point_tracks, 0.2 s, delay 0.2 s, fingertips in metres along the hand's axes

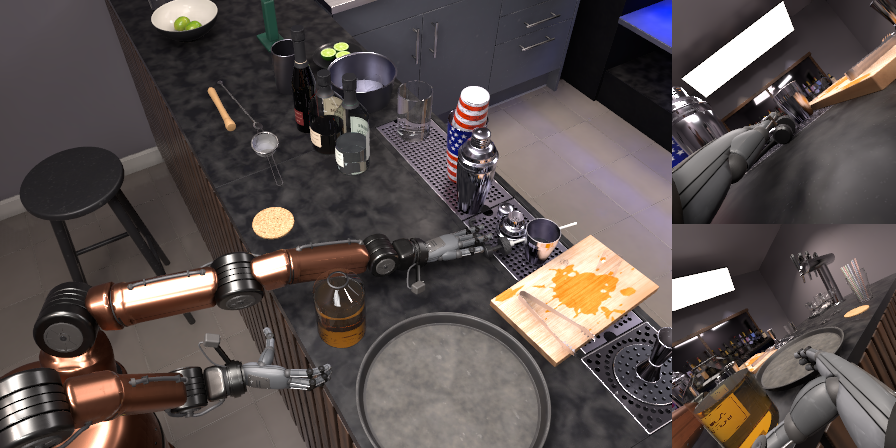R -66 224 1110, 59 -53 61, 81 40 -43, 81, tips 13 -32 89, 18 110 90, 3 111 91, -11 111 88. L 290 89 1347, 65 49 58, -68 71 16, 15, tips 47 -87 63, 22 -121 82, 3 -108 102, -15 -122 82. Camera 1055, -5 -67 -74
0: (255.7, 390.2, 1.036)
1: (278.5, 331.6, 1.131)
2: (321.2, 358.4, 1.088)
3 thumb: (0.013, -0.032, 0.089)
4 index: (0.018, 0.110, 0.090)
5 middle: (0.003, 0.111, 0.091)
6 ring: (-0.011, 0.111, 0.088)
10: (434.9, 237.1, 1.277)
11: (459.0, 268.1, 1.350)
12: (470.2, 257.2, 1.344)
13 thumb: (0.047, -0.087, 0.063)
14 index: (0.022, -0.121, 0.082)
15 middle: (0.003, -0.108, 0.102)
16 ring: (-0.015, -0.122, 0.082)

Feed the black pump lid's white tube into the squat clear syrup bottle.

0: (255.8, 390.1, 1.036)
1: (278.6, 331.6, 1.131)
2: (321.3, 358.5, 1.088)
3 thumb: (0.013, -0.032, 0.088)
4 index: (0.018, 0.110, 0.089)
10: (431.5, 237.2, 1.278)
11: (455.4, 268.5, 1.351)
12: (467.0, 257.3, 1.345)
13 thumb: (0.046, -0.087, 0.063)
14 index: (0.022, -0.122, 0.081)
15 middle: (0.003, -0.111, 0.097)
16 ring: (-0.015, -0.121, 0.082)
